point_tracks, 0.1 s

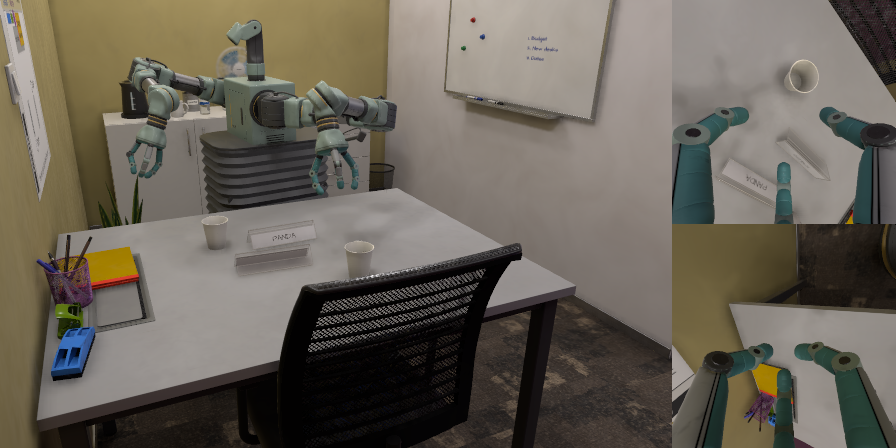R -615 -163 1700, -31 95 4, 94 32 -9, 29, tips 0 -23 146, 19 11 146, -20 12 146. L 6 -100 1431, 17 99 -2, 10 -4 -99, 89, tips 0 53 147, 45 -26 146, -45 -26 147. Base. Camera 625, 0 -93 -36
0: (151.7, 135.1, 1.695)
1: (133.2, 169.0, 1.702)
2: (147.4, 173.8, 1.698)
3: (0.000, -0.023, 0.146)
4: (0.019, 0.011, 0.146)
5: (-0.020, 0.012, 0.146)
10: (329.6, 140.9, 1.433)
11: (339.4, 182.9, 1.376)
12: (335.0, 187.4, 1.485)
13: (0.000, 0.053, 0.147)
14: (0.045, -0.026, 0.146)
15: (-0.045, -0.026, 0.147)
base: (0.000, 0.000, 0.000)

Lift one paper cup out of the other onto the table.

done
